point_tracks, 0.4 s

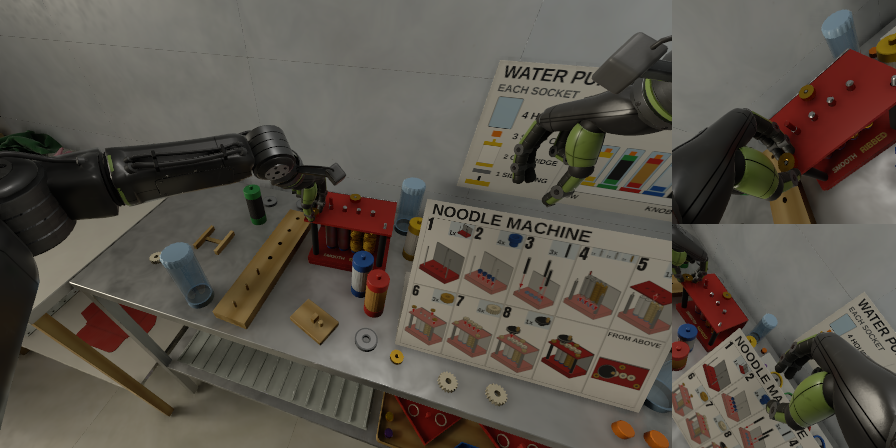R 267 -52 381, 0 73 69, -16 -68 72, 34, tips 15 22 125, 24 72 126, 7 71 125, -10 40 66, -22 39 59. L -50 -28 639, 0 73 68, -35 64 -68, 17, tips 18 -30 125, 23 -62 125, 6 -63 125, -9 -41 57, -21 -40 52. Base. Head 1 43. Camera 1405, 0 -73 -69
0: (592.9, 88.0, 0.299)
1: (551.8, 196.0, 0.361)
2: (524.5, 172.1, 0.400)
3: (0.015, 0.022, 0.125)
4: (0.024, 0.072, 0.126)
5: (0.007, 0.071, 0.125)
6: (-0.010, 0.040, 0.066)
7: (-0.022, 0.039, 0.059)
10: (309.0, 162.8, 0.557)
11: (309.1, 215.4, 0.626)
12: (315.8, 205.1, 0.652)
13: (0.018, -0.030, 0.125)
14: (0.023, -0.062, 0.125)
15: (0.006, -0.063, 0.125)
16: (-0.009, -0.041, 0.057)
17: (-0.021, -0.040, 0.052)
base: (0.000, 0.000, 0.000)
head: (0.019, 0.755)

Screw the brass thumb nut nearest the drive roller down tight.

0: (592.3, 87.9, 0.299)
1: (551.5, 195.9, 0.362)
2: (524.2, 172.0, 0.401)
5: (0.006, 0.072, 0.125)
7: (-0.021, 0.039, 0.060)
10: (307.8, 163.4, 0.559)
11: (308.6, 213.1, 0.635)
12: (315.3, 207.8, 0.648)
13: (0.015, -0.043, 0.121)
14: (0.023, -0.058, 0.124)
15: (0.006, -0.057, 0.123)
16: (-0.010, -0.042, 0.057)
17: (-0.021, -0.041, 0.051)
